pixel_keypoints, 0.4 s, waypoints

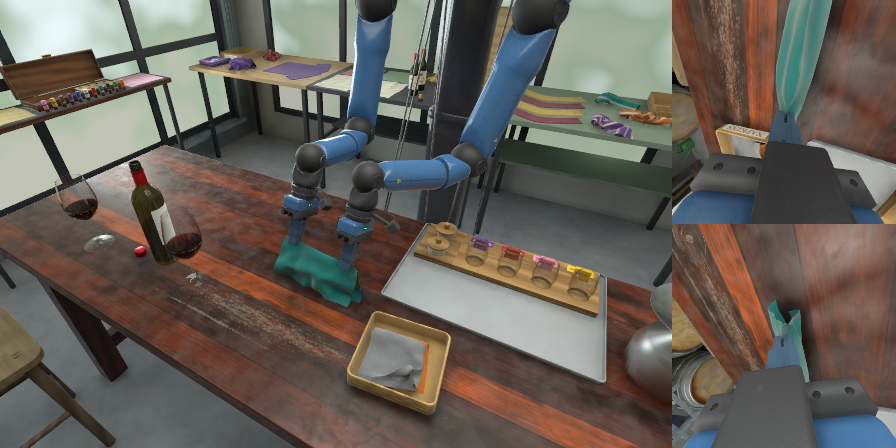R -110 42 1005, -21 93 31, 56 -15 82, 2. L 26 101 923, -21 93 31, 56 -15 82, 2. Base. Camera 724, -1 -81 -59

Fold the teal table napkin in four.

R476461540462523527469521533 L530493543519557535513560529 B500500500
